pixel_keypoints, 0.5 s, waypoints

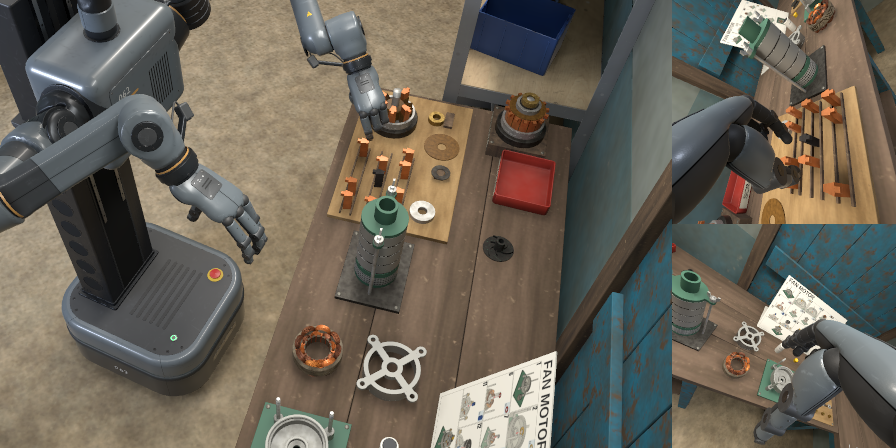R -177 7 1180, -5 60 80, 91 36 -21, 96, tips 17 -13 122, 29 106 124, 6 107 125, -18 107 121. L 76 -219 1666, 20 57 79, -30 -74 61, 17, tips 17 -23 124, 26 -70 125, 6 -44 75, -13 -40 67. Base. Camera 2143, 5 -60 -80

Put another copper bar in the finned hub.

R384434500358487500421525500 L509358490519406489519427485t500500500i500500500m500500500r500501499 B500500500
